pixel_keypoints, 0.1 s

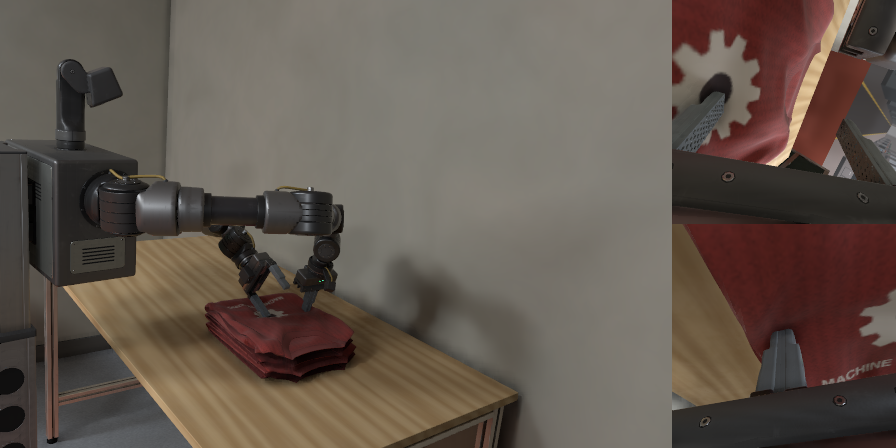R -81 231 1624, -28 85 44, -79 6 -61, 0. L -160 199 1519, 57 70 -42, 48 -70 -53, 110. Base. Camera 665, 10 -97 -22

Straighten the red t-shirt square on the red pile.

R482568500474619502466622499 L415560500450584498428634501 B500500500
